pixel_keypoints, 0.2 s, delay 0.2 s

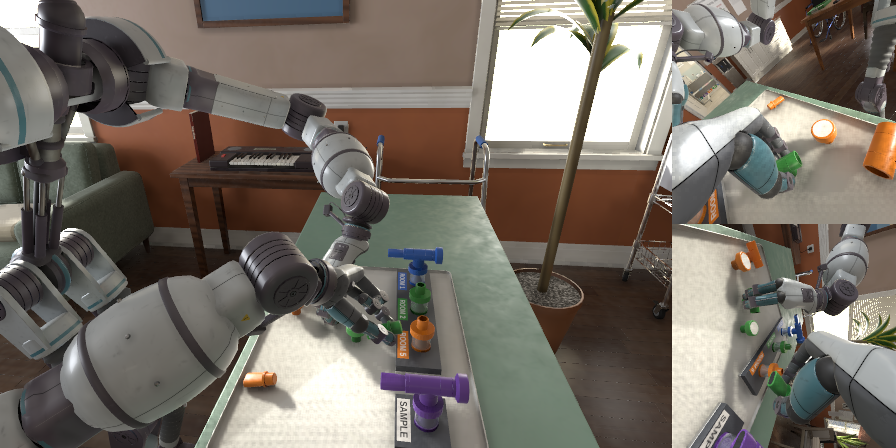R 85 174 668, 72 67 21, 14 -43 89, 11, tips 21 36 153, 24 78 155, 9 55 79. L -7 192 891, 3 90 43, 51 -38 77, 23, tips 21 -36 154, 30 -78 155, 6 -80 154. Base. Camera 592, -3 -90 -43

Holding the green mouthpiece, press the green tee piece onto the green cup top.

R499584500549657507549645493t501511498i501489497m500499501 L494557500499620493493630508t502482495i500514496m500506498 B500500500
